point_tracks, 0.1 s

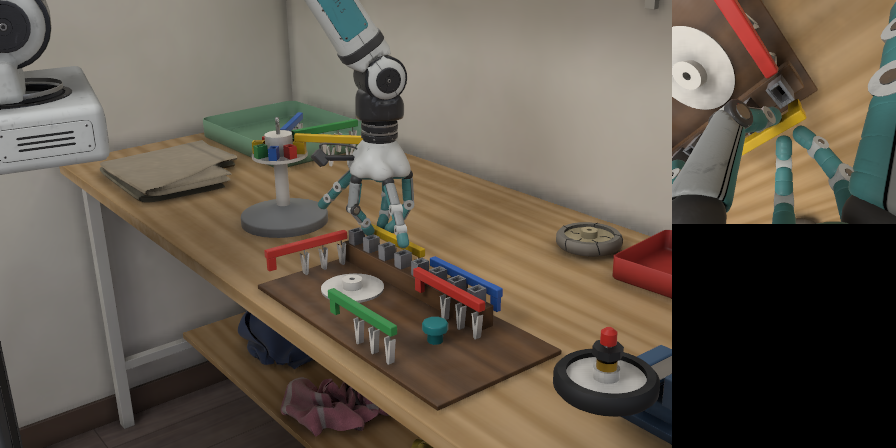R 72 2 1457, 1 94 35, 83 -20 52, 20, tips 0 -18 146, 113 -37 129, 10 15 146, -11 15 147, -113 -36 129. Base. Camera 1387, -5 -93 -36
0: (378.3, 155.4, 1.416)
1: (368.0, 226.7, 1.447)
2: (387.2, 221.9, 1.468)
3: (0.000, -0.018, 0.146)
4: (0.113, -0.037, 0.129)
5: (0.010, 0.015, 0.146)
6: (-0.011, 0.015, 0.147)
7: (-0.113, -0.036, 0.129)
base: (0.000, 0.000, 0.000)

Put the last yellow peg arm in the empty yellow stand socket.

0: (378.3, 155.9, 1.416)
1: (369.8, 226.8, 1.449)
2: (385.4, 222.9, 1.466)
3: (0.000, -0.013, 0.146)
5: (0.008, 0.011, 0.146)
6: (-0.008, 0.011, 0.147)
